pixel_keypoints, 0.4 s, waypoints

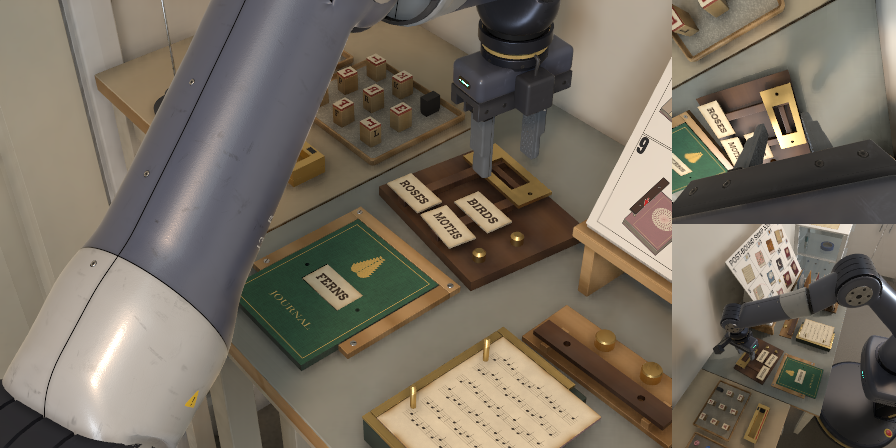R 175 -72 1044, 5 76 65, 87 -35 34, 49. Camera 686, -4 -76 -65

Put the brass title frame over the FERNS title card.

R678245502643411502697378502
